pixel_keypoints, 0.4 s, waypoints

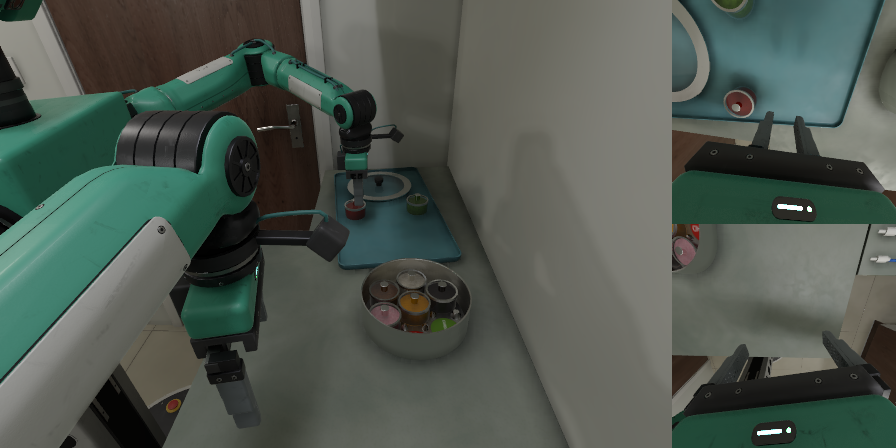R -84 133 362, 7 84 54, 12 53 -84, 110. L 56 -67 871, 8 84 54, -8 54 -84, 31. Base. Camera 1376, -8 -84 -54

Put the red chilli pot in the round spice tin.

R387555501421624501410789501 L515379588518451584518438580 B500500500
